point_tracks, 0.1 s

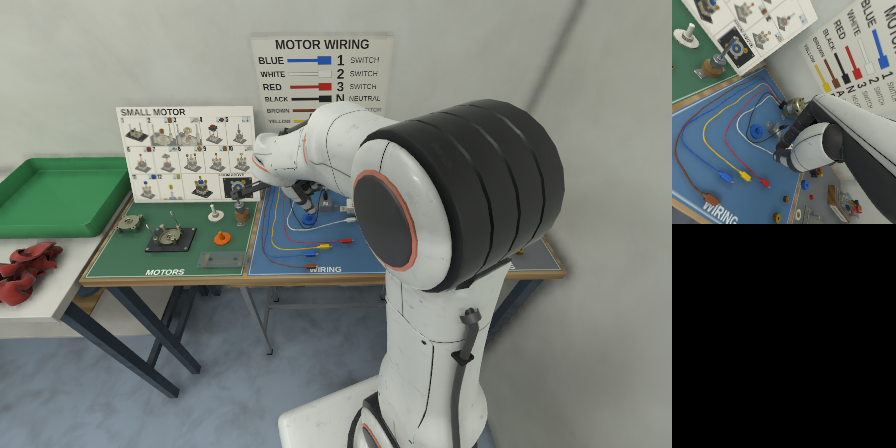R -69 -50 840, 30 61 73, -16 -73 67, 0, tips 21 56 177, 24 73 178, 9 62 99, -14 58 87, -30 57 79. Base. Camera 717, 0 -69 -73
0: (291.6, 171.9, 0.752)
1: (310.0, 206.9, 0.834)
2: (309.2, 201.8, 0.847)
3: (0.021, 0.056, 0.177)
4: (0.024, 0.073, 0.178)
5: (0.009, 0.062, 0.099)
6: (-0.014, 0.058, 0.087)
7: (-0.030, 0.057, 0.079)
base: (0.000, 0.000, 0.000)

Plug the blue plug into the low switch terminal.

0: (288.7, 176.9, 0.752)
1: (308.9, 210.7, 0.833)
2: (308.1, 205.5, 0.846)
3: (0.021, 0.054, 0.176)
4: (0.023, 0.078, 0.178)
5: (0.009, 0.062, 0.102)
6: (-0.014, 0.058, 0.090)
7: (-0.030, 0.056, 0.081)
